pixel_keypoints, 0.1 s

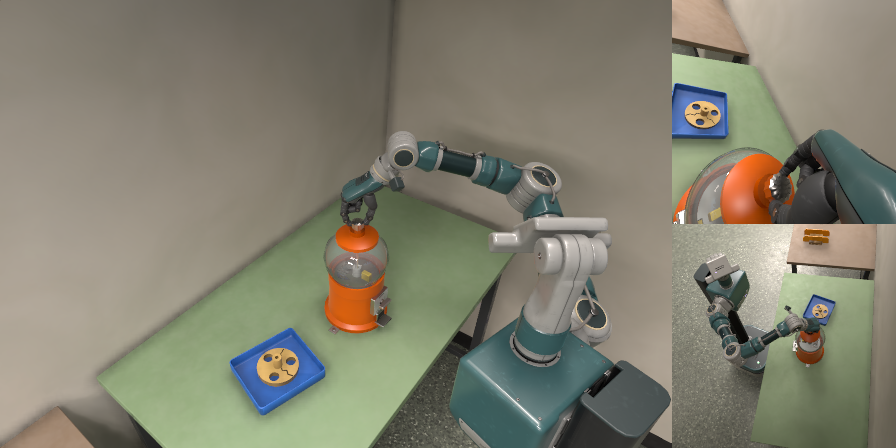R 54 -6 1209, 3 79 62, -100 0 4, 15, tips 12 25 124, 15 66 125, 6 44 67, -10 40 59, -21 39 54. Base. Camera 1910, -1 -79 -61

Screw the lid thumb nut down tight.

R520437498524498496516494501t507519495i503481494m500500497r500501497l500500499 B500500500
